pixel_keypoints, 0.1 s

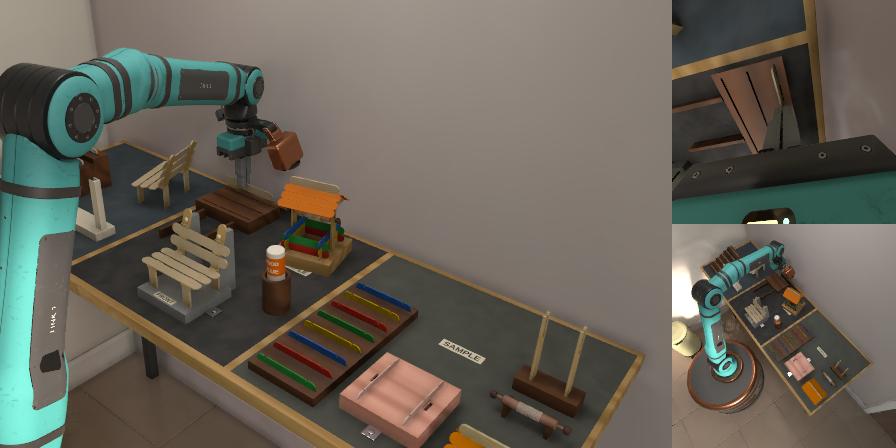R -210 -98 1546, -3 88 48, 62 -36 70, 1. Camera 735, 4 -88 -48

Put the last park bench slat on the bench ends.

R403329472402407475406405472
